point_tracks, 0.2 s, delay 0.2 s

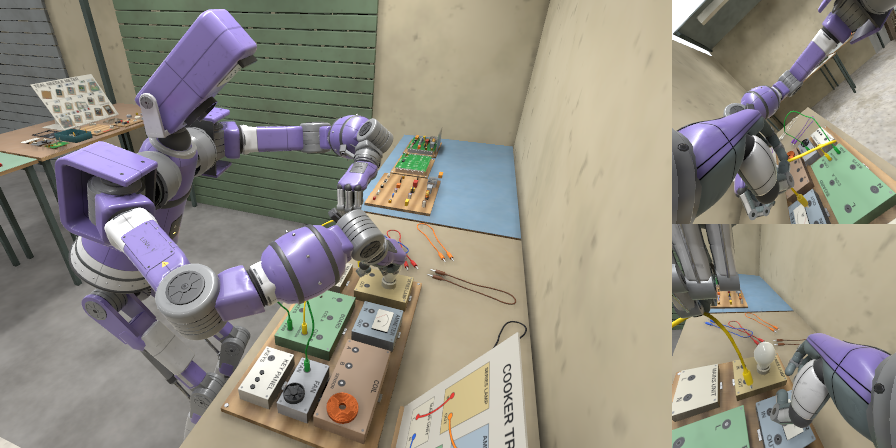R 88 106 866, -19 63 75, 87 -25 43, 13, tips 17 27 106, 17 67 108, 6 43 74, -10 40 66. L 26 -10 883, -7 98 18, 40 -14 90, 0, tips 17 -35 106, 20 -48 107, 7 -45 63, -10 -43 56. Base. Camera 694, 1 -86 -50
0: (389.2, 237.8, 0.776)
1: (367.4, 271.9, 0.858)
2: (379.6, 267.5, 0.873)
3: (0.017, 0.027, 0.106)
4: (0.017, 0.067, 0.108)
5: (0.006, 0.043, 0.074)
6: (-0.010, 0.040, 0.066)
10: (350.4, 166.7, 0.861)
11: (347.9, 218.3, 0.892)
12: (344.6, 219.4, 0.874)
13: (0.017, -0.035, 0.106)
14: (0.020, -0.048, 0.107)
15: (0.007, -0.045, 0.063)
16: (-0.010, -0.043, 0.056)
base: (0.000, 0.000, 0.000)

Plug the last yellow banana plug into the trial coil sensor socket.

0: (379.8, 229.7, 0.795)
1: (361.4, 265.9, 0.875)
2: (373.5, 261.5, 0.890)
4: (0.018, 0.067, 0.108)
13: (0.019, -0.042, 0.101)
14: (0.021, -0.039, 0.101)
16: (-0.010, -0.042, 0.056)
